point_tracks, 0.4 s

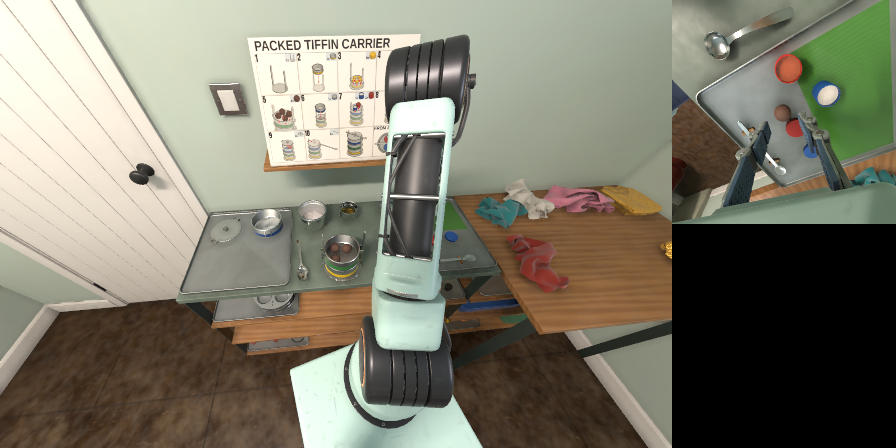R 309 27 804, 21 67 71, 12 -74 67, 50. Base. Head -20 48. Camera 688, 0 -67 -74
0: (423.7, 206.1, 0.719)
1: (422.6, 238.1, 0.781)
2: (419.9, 223.3, 0.827)
base: (0.000, 0.000, 0.000)
head: (-0.349, 0.839)

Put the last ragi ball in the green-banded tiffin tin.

0: (420.2, 214.5, 0.749)
1: (419.3, 244.6, 0.811)
2: (416.9, 229.9, 0.858)
